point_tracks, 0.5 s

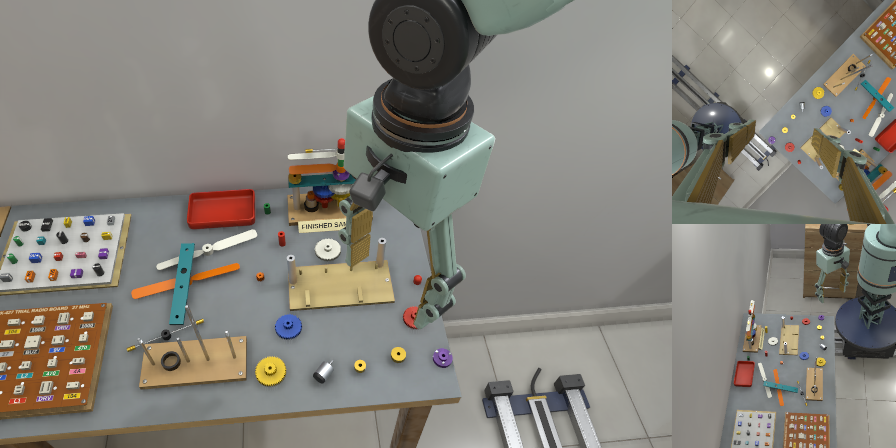R 69 69 673, -3 68 73, -66 -57 50, 110. Base. Camera 879, 1 -63 -78
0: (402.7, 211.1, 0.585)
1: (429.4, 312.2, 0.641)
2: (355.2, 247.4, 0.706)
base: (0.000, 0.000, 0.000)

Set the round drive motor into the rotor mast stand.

0: (364.2, 256.1, 0.695)
1: (367.1, 326.3, 0.763)
2: (336.2, 303.1, 0.787)
